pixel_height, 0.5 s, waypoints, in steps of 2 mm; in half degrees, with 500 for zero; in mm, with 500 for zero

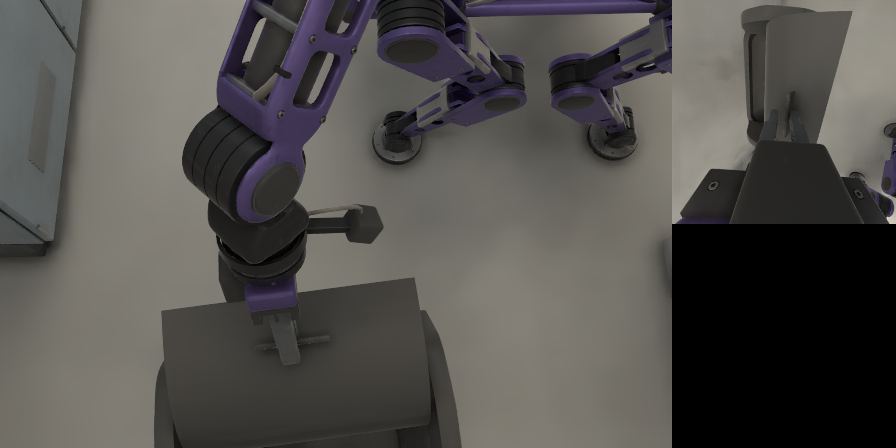R -60 677 110, 5 94 -35, -12 35 93, 17. Camera 1246, -2 95 32, 100 2 0

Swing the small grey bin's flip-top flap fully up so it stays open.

R293280332500500500563
